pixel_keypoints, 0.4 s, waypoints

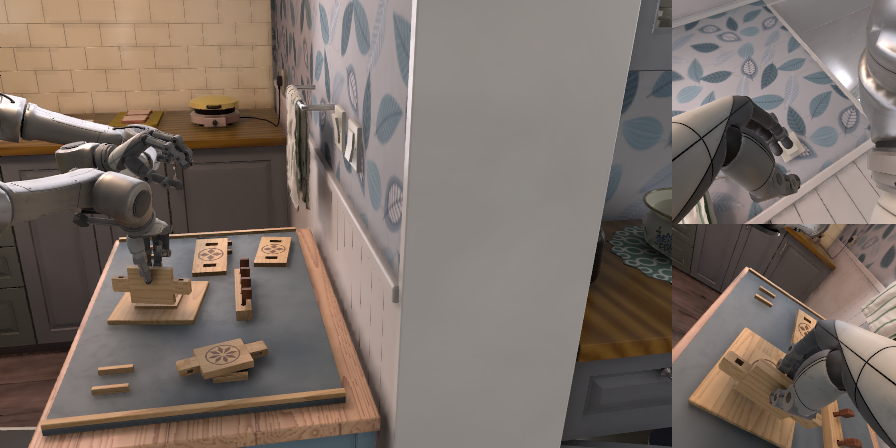R -377 100 1201, 1 92 40, 3 -40 92, 9, tips 16 36 134, 25 61 135, 7 60 136, -11 46 60. L -303 -99 1143, 86 51 -1, -46 78 42, 34, tips 14 -26 134, 25 -76 135, 7 -76 135, -11 -43 72. Base. Camera 1467, 0 -93 -37

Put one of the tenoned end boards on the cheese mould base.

R307491501313576502315571495t501520493i499491497m499488493r500499500 L291375500338441501350403499t500500500i500500500m500500500r500500499 B500500500
